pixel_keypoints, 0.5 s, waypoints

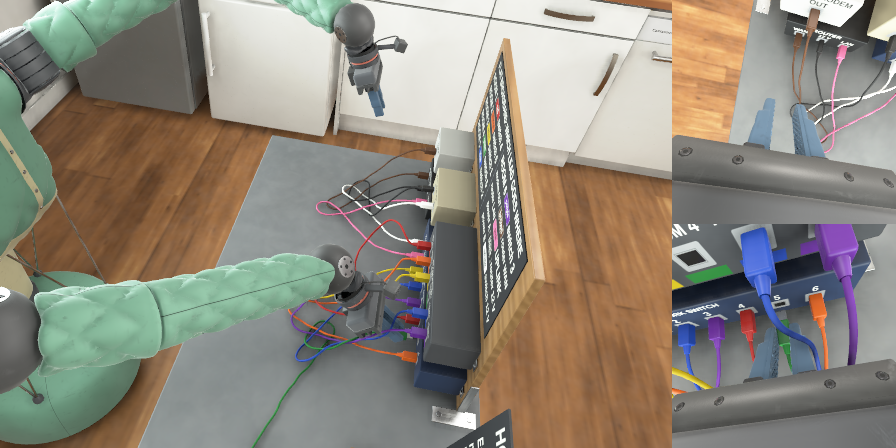R 116 207 990, 61 62 49, -16 71 -69, 14. L 104 -280 1231, 31 70 64, -16 71 -69, 22. Camera 902, 8 -69 -72

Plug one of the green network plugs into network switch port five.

R527610499564654495563667505 L528258499541332499543318499
